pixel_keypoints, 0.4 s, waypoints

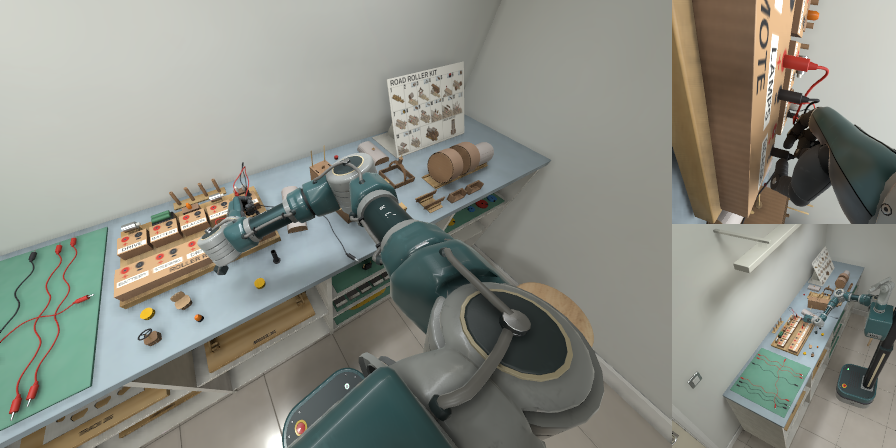R -237 -36 699, 52 -20 83, -77 -53 35, 6, tips 17 31 106, 18 62 107, 7 43 70, -10 41 61, -21 39 57. Base. Head -36 52. Camera 1396, 0 -62 -79

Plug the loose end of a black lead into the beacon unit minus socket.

R381464378424464401416457408t500496501i500504501m500500504r500500504l500500502 B500500500 E500500
